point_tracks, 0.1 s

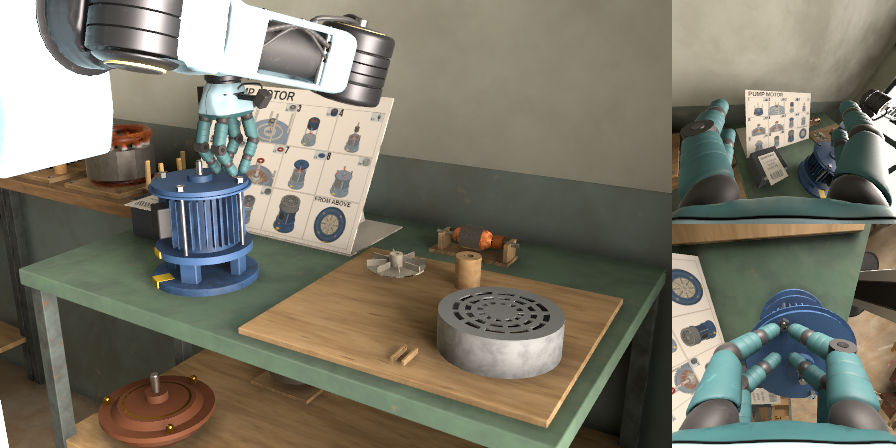R -171 -94 1161, 2 95 32, -58 27 -77, 7, tips 19 -12 131, 19 12 131, -19 11 131, -19 -11 131. L -515 -356 1290, 93 -5 35, 35 -2 -94, 112, tips 19 66 131, 19 -66 131, -19 -66 131, -19 66 131. Base. Camera 472, -1 -95 -32
0: (223.3, 88.9, 1.123)
1: (233.9, 162.6, 1.172)
2: (222.1, 166.1, 1.150)
3: (0.019, -0.012, 0.131)
4: (0.019, 0.012, 0.131)
5: (-0.019, 0.011, 0.131)
6: (-0.019, -0.011, 0.131)
10: (-29.2, 20.2, 1.248)
11: (44.9, 12.3, 1.229)
12: (46.5, 33.0, 1.352)
13: (0.019, 0.066, 0.131)
14: (0.019, -0.066, 0.131)
15: (-0.019, -0.066, 0.131)
16: (-0.019, 0.066, 0.131)
base: (0.000, 0.000, 0.000)

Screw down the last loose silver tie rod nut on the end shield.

0: (220.5, 92.0, 1.117)
1: (228.1, 165.7, 1.168)
2: (222.8, 169.9, 1.142)
10: (-29.0, 20.3, 1.248)
11: (45.0, 12.5, 1.229)
12: (46.6, 33.1, 1.352)
